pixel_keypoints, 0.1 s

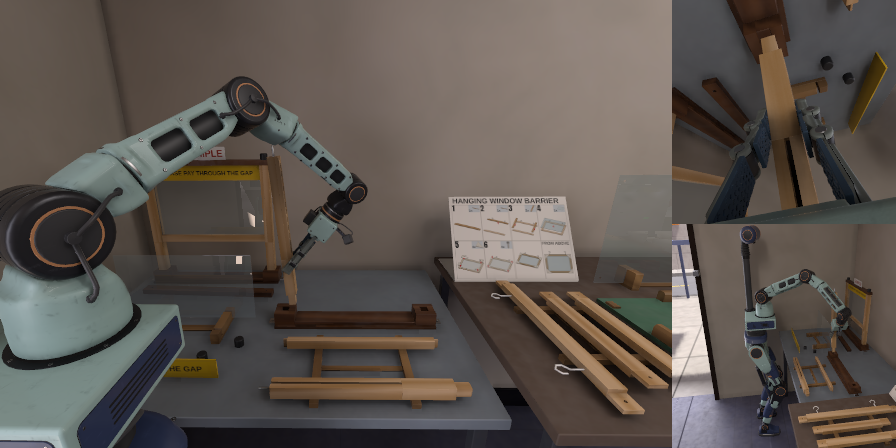R -130 114 917, -62 75 25, 0 31 -95, 29. Base. Camera 582, -1 -95 -30

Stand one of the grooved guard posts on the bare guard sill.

R479517511453558495452562525 B500500500
